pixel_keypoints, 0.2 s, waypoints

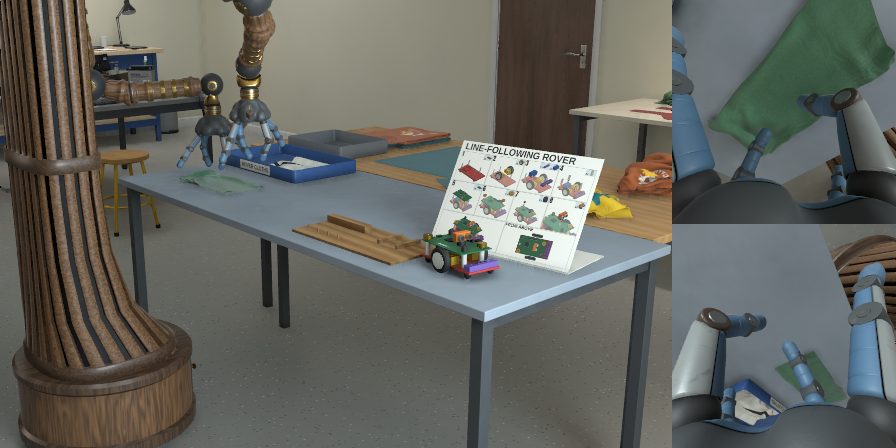R -271 -225 2747, 1 96 27, -77 -17 62, 37, tips 0 -47 179, 126 0 173, 0 10 179, -140 0 160. L -435 -218 3084, 1 96 26, 64 20 -74, 61, tips 0 39 179, 143 0 160, 0 -42 179, -144 0 159. Base. Camera 1467, -1 -96 -27

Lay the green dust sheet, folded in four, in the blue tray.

R414339500423396499408393501t500500500i506500496m500501501r501500501 L378363500386415499372409502t500504500i503500498m500499500r498500498 B500500500
